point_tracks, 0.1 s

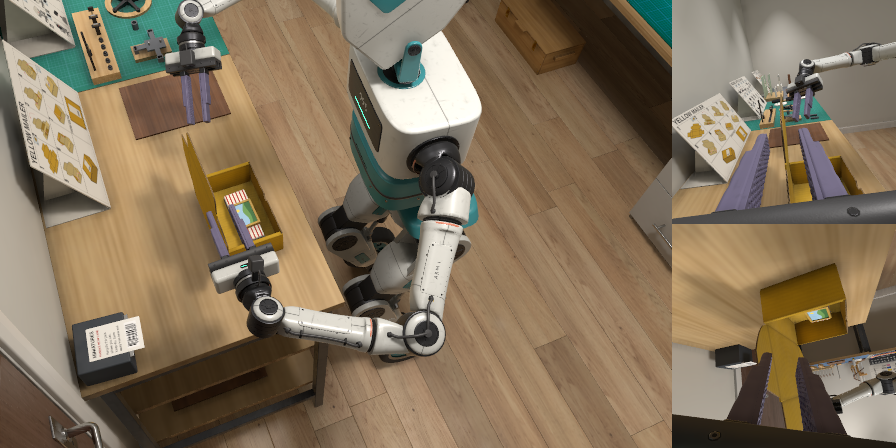R -337 -258 1615, 10 99 -4, 97 -10 -20, 30. L -235 -17 1362, -40 -74 54, 91 -32 25, 36. Base. Camera 1424, 5 -53 -85
0: (193.1, 69.3, 1.620)
1: (188.2, 119.0, 1.620)
2: (207.1, 116.2, 1.610)
10: (240.0, 259.0, 1.297)
11: (234.0, 210.3, 1.369)
12: (208.1, 218.8, 1.355)
base: (0.000, 0.000, 0.000)

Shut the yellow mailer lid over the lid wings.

0: (181.4, 76.5, 1.631)
1: (174.4, 123.7, 1.610)
2: (194.3, 121.1, 1.607)
10: (239.8, 259.1, 1.297)
11: (233.8, 210.4, 1.369)
12: (207.9, 218.9, 1.355)
